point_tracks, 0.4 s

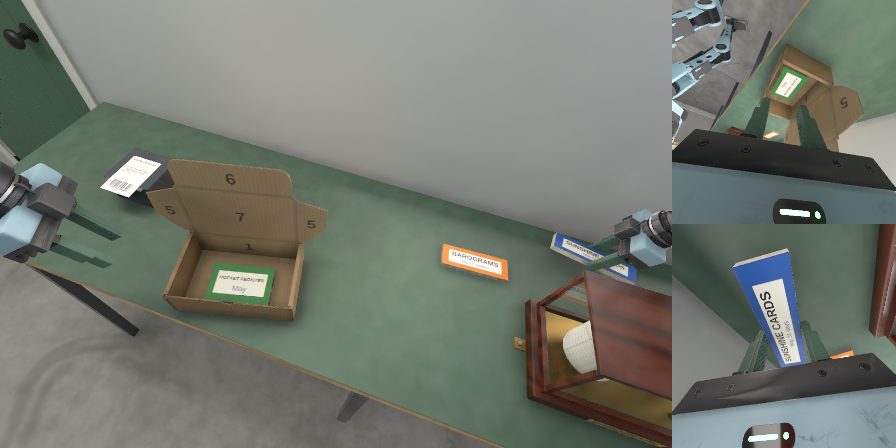R 579 73 714, -27 45 85, -53 67 -52, 45. L -338 33 470, 39 50 77, -15 -79 59, 38. Base. Camera 1500, 6 -59 -80
0: (654.8, 233.0, 0.611)
1: (595.8, 245.5, 0.730)
2: (592.8, 266.4, 0.697)
10: (8.7, 200.1, 0.378)
11: (110.2, 229.5, 0.487)
12: (99.5, 262.3, 0.453)
base: (0.000, 0.000, 0.000)

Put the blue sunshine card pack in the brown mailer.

0: (617.0, 206.1, 0.584)
1: (560.2, 224.5, 0.701)
2: (558.4, 245.2, 0.668)
10: (8.8, 200.3, 0.378)
11: (110.2, 229.7, 0.488)
12: (99.5, 262.4, 0.454)
